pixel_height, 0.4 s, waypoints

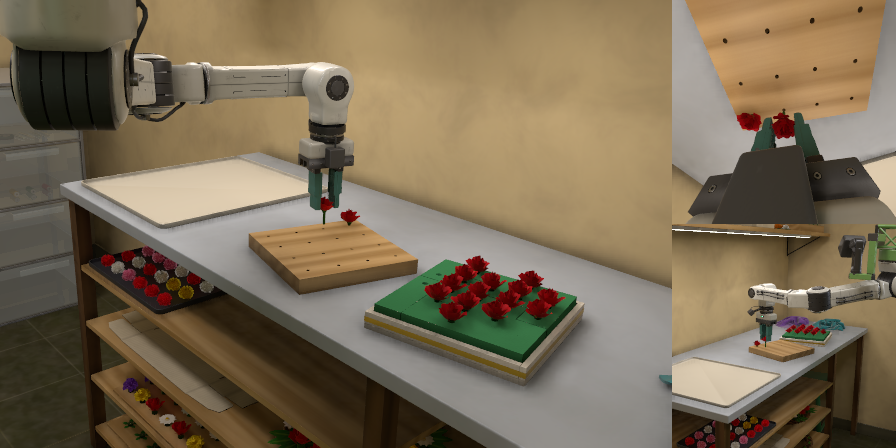R -5 400 1262, 0 100 0, -89 0 -46, 29. Base. Camera 484, 1 33 94, 100 -4 0

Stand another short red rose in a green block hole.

R343190124499489501499 B500500500
